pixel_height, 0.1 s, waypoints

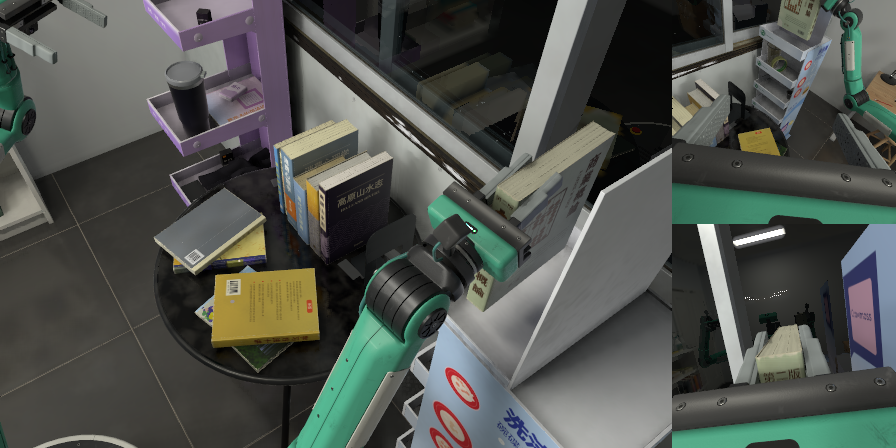R 227 468 484, 73 -34 59, 63 0 -78, 32. L -404 484 812, 87 34 -35, -35 -6 -93, 110. Camera 1118, 0 75 66, 100 1 0

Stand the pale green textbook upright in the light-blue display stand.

R548206612502501500468 L073034635500500500500
